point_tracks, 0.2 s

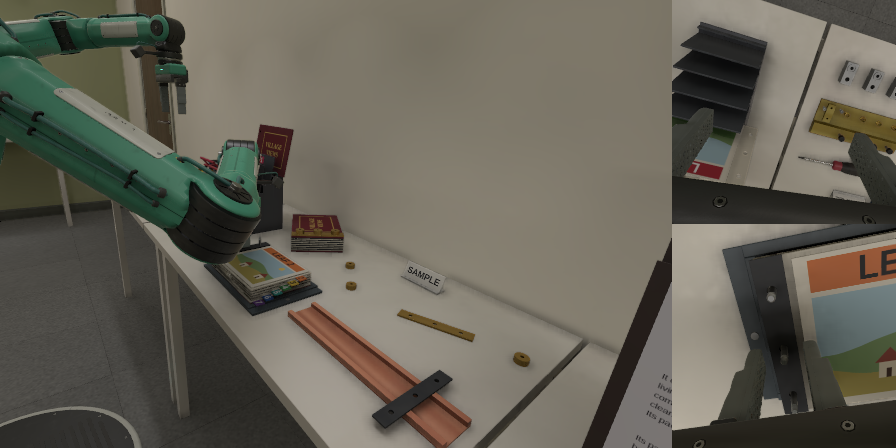R -235 39 888, -7 95 31, 62 28 -73, 31. L -484 -343 1059, -6 95 31, -71 -26 66, 110. Base. Camera 395, 6 -95 -31
0: (240.7, 191.7, 0.851)
1: (236.8, 235.4, 0.907)
2: (245.7, 241.9, 0.869)
10: (169.1, 64.2, 1.022)
11: (164.0, 107.0, 1.102)
12: (181.7, 109.0, 1.016)
base: (0.000, 0.000, 0.000)

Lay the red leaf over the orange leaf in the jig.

0: (240.5, 180.1, 0.841)
1: (237.6, 223.3, 0.904)
2: (247.3, 230.1, 0.870)
10: (169.0, 64.2, 1.022)
11: (163.9, 107.0, 1.102)
12: (181.7, 109.0, 1.016)
